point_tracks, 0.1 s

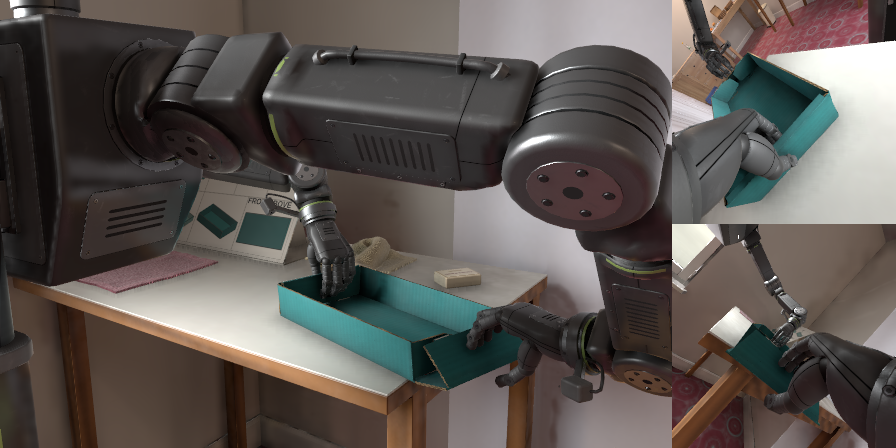R 187 165 736, -38 65 66, -48 -75 47, 41, tips 13 12 104, 18 65 105, 4 66 105, -10 67 102, -23 69 92. L -23 113 1019, -5 95 32, -48 -30 82, 3, tips 14 -31 103, 16 -47 103, 4 -46 102, -10 -44 101, -23 -50 91. Base. Camera 1082, -1 -98 -20
0: (548.3, 303.0, 0.657)
1: (503.4, 380.2, 0.721)
2: (473.8, 337.9, 0.750)
3: (0.013, 0.012, 0.104)
4: (0.018, 0.065, 0.105)
5: (0.004, 0.066, 0.105)
6: (-0.010, 0.067, 0.102)
7: (-0.023, 0.069, 0.092)
10: (325.1, 222.7, 0.981)
11: (318.5, 287.4, 1.029)
12: (324.8, 292.8, 1.010)
13: (0.014, -0.031, 0.103)
14: (0.016, -0.047, 0.103)
15: (0.004, -0.046, 0.102)
16: (-0.010, -0.044, 0.101)
17: (-0.023, -0.050, 0.091)
base: (0.000, 0.000, 0.000)

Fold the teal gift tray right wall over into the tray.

0: (542.2, 308.9, 0.664)
1: (498.6, 385.3, 0.728)
2: (469.1, 342.8, 0.757)
4: (0.018, 0.067, 0.105)
5: (0.003, 0.066, 0.105)
6: (-0.010, 0.066, 0.102)
10: (324.9, 223.6, 0.982)
11: (318.8, 288.6, 1.028)
12: (324.3, 293.3, 1.012)
13: (0.016, -0.062, 0.086)
14: (0.017, -0.028, 0.093)
15: (0.004, -0.038, 0.098)
16: (-0.010, -0.042, 0.100)
17: (-0.022, -0.050, 0.091)
